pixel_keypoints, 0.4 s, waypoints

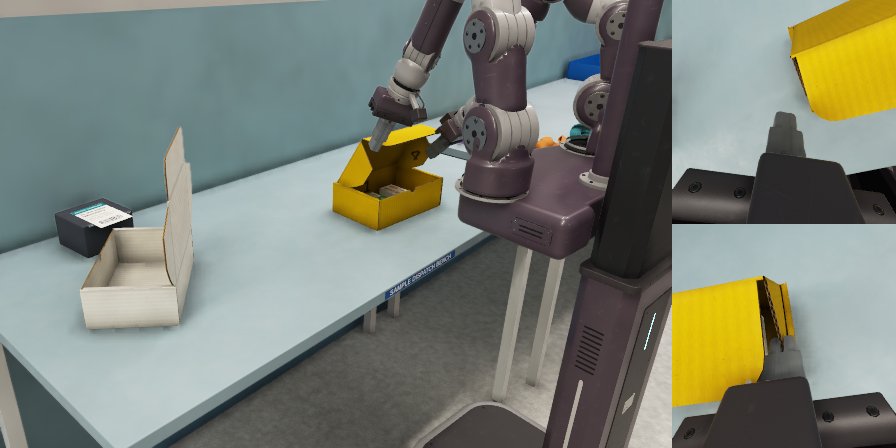R 248 -185 1516, -50 44 75, 72 -27 64, 2. L 87 -178 1315, -38 75 54, 91 20 37, 0. Base. Camera 601, 3 -91 -42

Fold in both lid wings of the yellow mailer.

R625351501593392502596391499 L549288511540364510531360517 B500500500
